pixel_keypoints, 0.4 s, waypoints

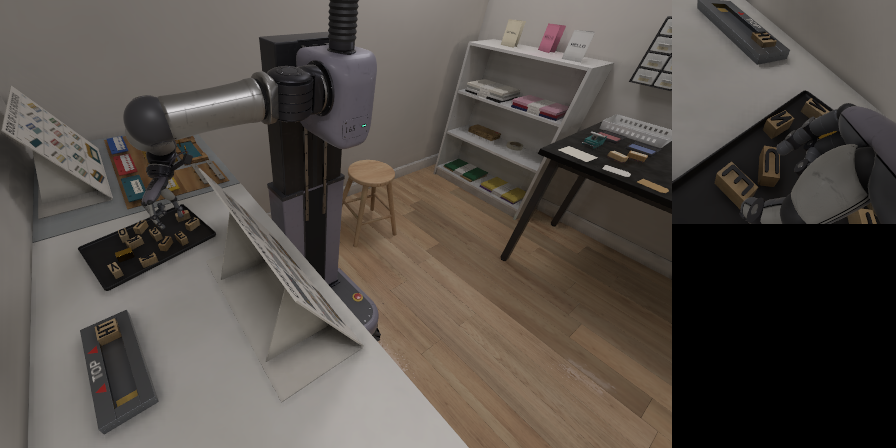R -444 -12 853, 36 84 40, -49 54 -69, 29, tips 13 11 104, 13 68 105, 5 36 62, -8 34 55. Base. Camera 1416, 4 -78 -63

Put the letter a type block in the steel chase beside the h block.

R322420562355470561339485557t500500500i500500500m500500500r500500500 B500500500
